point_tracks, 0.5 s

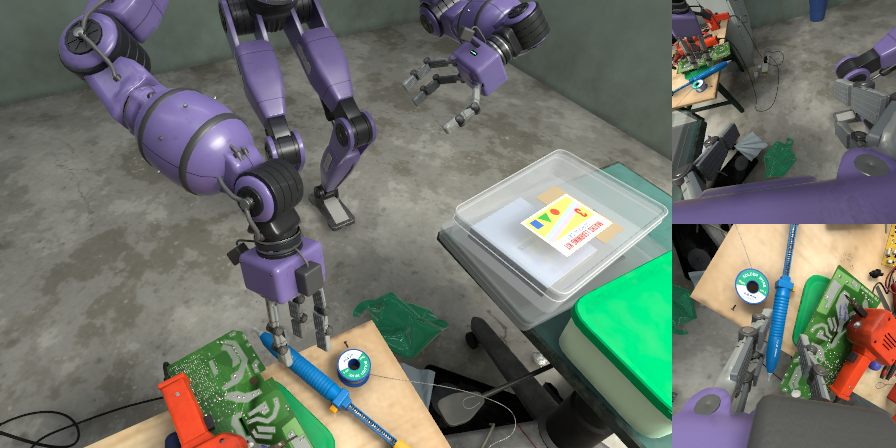R -59 179 641, 11 90 43, -65 39 -66, 44. L 188 -233 876, -75 62 21, -39 -68 61, 128. Camera 677, 0 -69 -73
0: (284.0, 274.0, 0.590)
1: (310.8, 328.7, 0.662)
2: (281.2, 352.8, 0.620)
10: (472.1, 71.0, 0.850)
11: (407.3, 93.8, 0.922)
12: (444.5, 130.7, 0.831)

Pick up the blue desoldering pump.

0: (287.6, 314.2, 0.586)
1: (307.2, 339.9, 0.690)
2: (279.7, 369.0, 0.656)
10: (472.2, 71.1, 0.851)
11: (407.4, 93.9, 0.922)
12: (444.6, 130.8, 0.831)
